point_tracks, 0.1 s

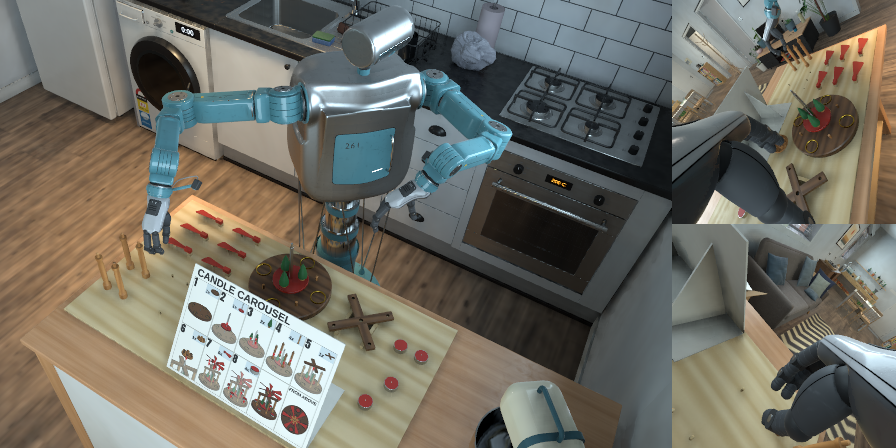R -462 55 1551, -4 72 70, -29 66 -70, 22, tips 15 28 124, 23 65 126, 6 66 125. L 156 -8 1563, -8 70 71, 93 -20 31, 96, tips 15 12 123, 21 -106 124, 4 -106 125. Base. Camera 2264, 8 -71 -70
0: (152.9, 210.5, 1.468)
1: (164.7, 238.3, 1.566)
2: (156.8, 249.1, 1.537)
3: (0.015, 0.028, 0.124)
4: (0.023, 0.065, 0.126)
5: (0.006, 0.066, 0.125)
10: (400.5, 186.4, 1.478)
11: (412.7, 215.5, 1.581)
12: (373.7, 224.3, 1.545)
13: (0.015, 0.012, 0.123)
14: (0.021, -0.106, 0.124)
15: (0.004, -0.106, 0.125)
base: (0.000, 0.000, 0.000)

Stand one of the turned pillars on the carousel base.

0: (128.1, 209.4, 1.464)
1: (141.8, 237.5, 1.561)
2: (131.5, 247.8, 1.533)
10: (400.4, 186.3, 1.478)
11: (412.6, 215.4, 1.581)
12: (373.6, 224.3, 1.546)
